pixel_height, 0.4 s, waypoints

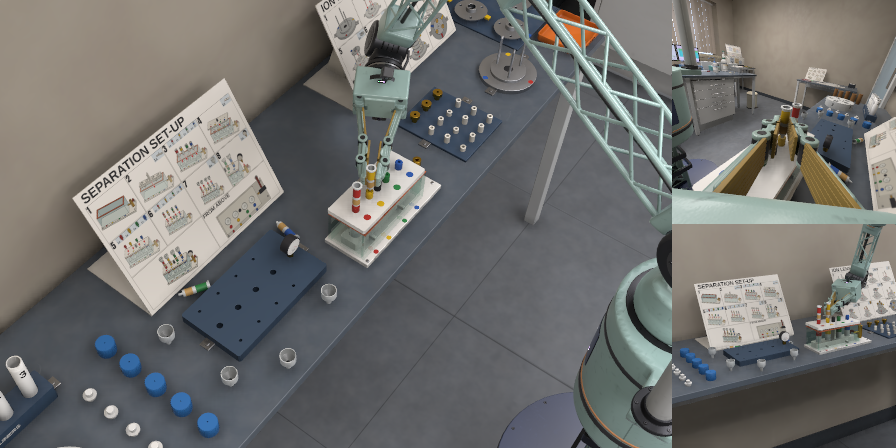R 88 1327 1193, -12 21 -97, -99 0 12, 15. Camera 1492, 1 78 62, 100 -1 0

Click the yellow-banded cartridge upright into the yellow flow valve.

R370174157501500500485
